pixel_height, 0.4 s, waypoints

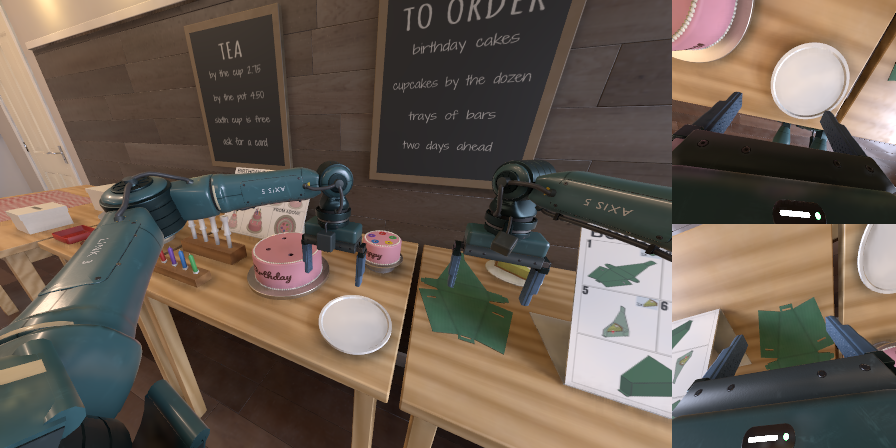R 289 282 349, 0 100 1, -91 -1 42, 110. L -7 294 416, -1 100 -1, 92 1 -39, 110. Base. Head 32 23. Camera 431, 0 39 92, 100 0 0

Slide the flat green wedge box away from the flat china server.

R483294132500500500474 L332272137 B500500500
